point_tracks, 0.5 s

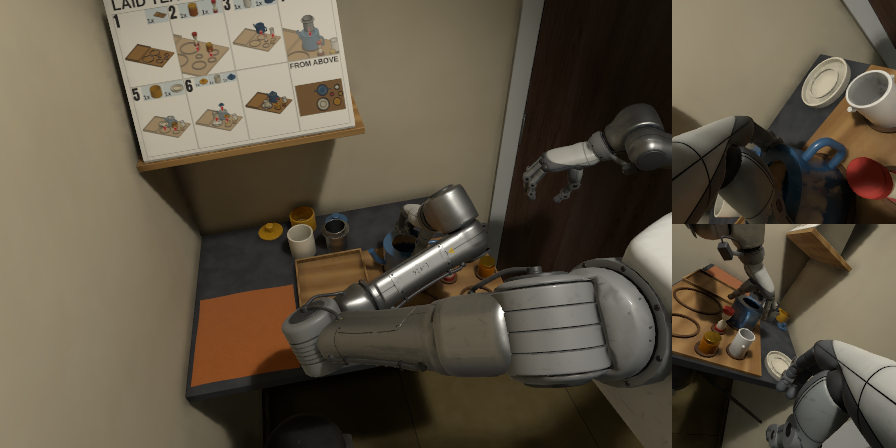R 492 -66 1095, -6 71 70, -96 -24 16, 40, tips 14 23 134, 25 79 135, 6 79 135, -11 79 131. L 169 53 1085, -24 75 62, 12 66 -74, 104, tips 8 12 132, 27 -110 136, 7 -110 136, -11 -47 60. Base. Camera 1744, -11 -74 -67
0: (565.4, 153.3, 1.010)
1: (557.7, 197.7, 1.090)
2: (531.5, 191.9, 1.099)
3: (0.014, 0.023, 0.134)
4: (0.025, 0.079, 0.135)
5: (0.006, 0.079, 0.135)
6: (-0.011, 0.079, 0.131)
10: (426.0, 206.0, 1.011)
11: (414.2, 264.9, 1.039)
12: (401.4, 228.0, 1.131)
13: (0.008, 0.012, 0.132)
14: (0.027, -0.110, 0.136)
15: (0.007, -0.110, 0.136)
16: (-0.011, -0.047, 0.060)
base: (0.000, 0.000, 0.000)

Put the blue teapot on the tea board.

0: (565.4, 153.3, 1.010)
1: (557.7, 197.7, 1.090)
2: (531.5, 191.8, 1.099)
3: (0.014, 0.022, 0.134)
5: (0.006, 0.078, 0.135)
6: (-0.011, 0.080, 0.131)
10: (419.6, 187.2, 0.983)
11: (408.6, 247.9, 1.013)
12: (396.3, 212.2, 1.104)
13: (0.009, 0.009, 0.133)
14: (0.025, -0.112, 0.136)
15: (0.007, -0.102, 0.135)
16: (-0.011, -0.044, 0.071)
